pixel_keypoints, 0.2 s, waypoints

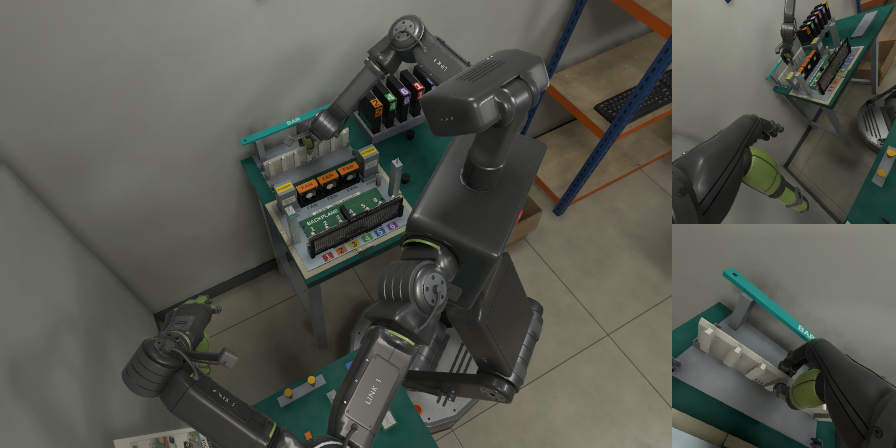R -86 -229 1434, 2 52 85, -47 -75 47, 7, tips 15 38 124, 23 60 126, 6 60 125, -10 40 61, -21 40 55. L -239 217 890, 4 52 85, 0 85 -52, 96, tips 15 12 123, 21 -106 124, 4 -106 125, -13 -107 122, -28 -104 102. Base. Camera 1136, -2 -53 -85

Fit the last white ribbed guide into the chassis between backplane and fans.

R468342494472387496469381493t502516494i499492497m500494497r500500497l500500499 L355635500 B500500500
